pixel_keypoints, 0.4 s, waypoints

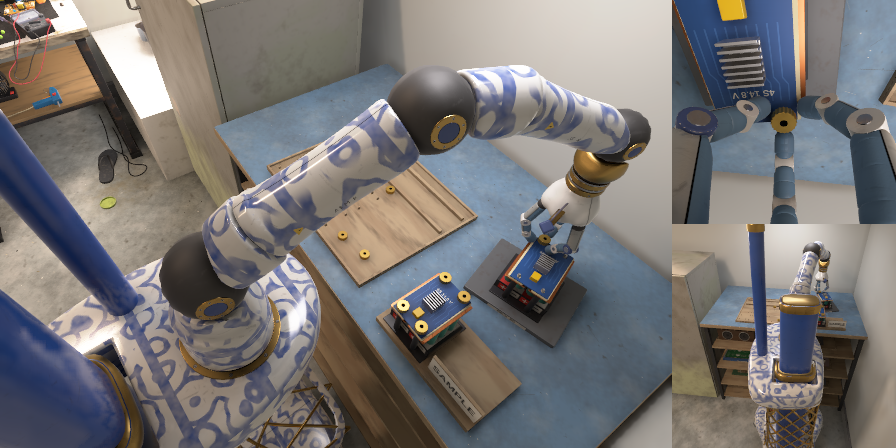R 396 28 794, -2 61 79, -24 -77 59, 27, tips 0 -21 146, 19 11 147, -19 11 147. Base. Camera 1597, 2 -61 -79

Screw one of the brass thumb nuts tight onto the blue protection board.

R736458500717526511695515489t500500500i498499500m501500499 B500500500
